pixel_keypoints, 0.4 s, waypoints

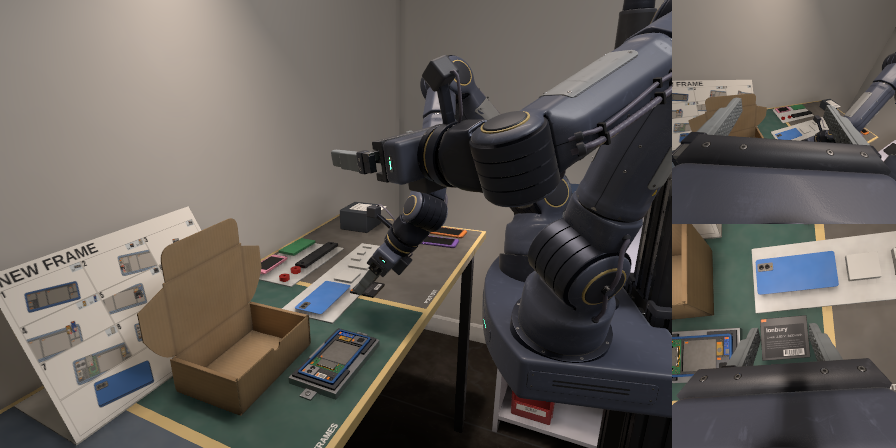R 71 131 1029, -48 70 53, 48 -30 83, 65. L 56 -102 609, -48 -19 85, 86 -29 42, 110. Camera 549, -4 -95 -32

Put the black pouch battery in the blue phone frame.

R540574392500642399518617400 L601393499579371499499402499
